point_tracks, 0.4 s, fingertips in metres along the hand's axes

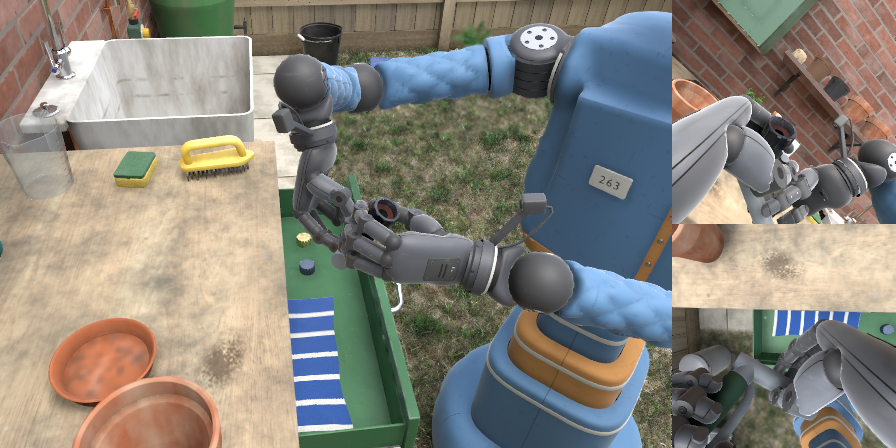R 20 18 763, 68 73 -9, -54 58 61, 17, tips 15 28 123, 25 61 125, 6 62 124, -14 43 57. L 39 -16 680, -62 -51 59, 77 -27 57, 10, tips 18 -32 121, 24 -56 121, 6 -60 122, -15 -73 120. Camera 853, 2 -77 -64
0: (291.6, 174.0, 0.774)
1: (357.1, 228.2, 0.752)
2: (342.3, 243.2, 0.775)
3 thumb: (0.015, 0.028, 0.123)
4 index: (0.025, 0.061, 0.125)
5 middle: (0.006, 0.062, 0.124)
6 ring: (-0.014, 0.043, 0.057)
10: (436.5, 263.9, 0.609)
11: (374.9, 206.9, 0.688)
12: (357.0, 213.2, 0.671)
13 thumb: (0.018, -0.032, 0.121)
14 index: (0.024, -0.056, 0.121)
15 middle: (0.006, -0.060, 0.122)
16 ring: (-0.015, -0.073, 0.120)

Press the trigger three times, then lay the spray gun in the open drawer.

0: (291.3, 173.6, 0.774)
1: (353.6, 230.9, 0.757)
2: (344.8, 239.9, 0.770)
3 thumb: (0.022, 0.066, 0.105)
4 index: (0.023, 0.039, 0.116)
5 middle: (0.006, 0.045, 0.116)
6 ring: (-0.013, 0.043, 0.057)
10: (436.6, 263.8, 0.609)
11: (371.8, 208.2, 0.686)
12: (359.9, 212.3, 0.674)
13 thumb: (0.018, -0.047, 0.116)
14 index: (0.023, -0.048, 0.119)
15 middle: (0.006, -0.053, 0.121)
16 ring: (-0.015, -0.067, 0.119)
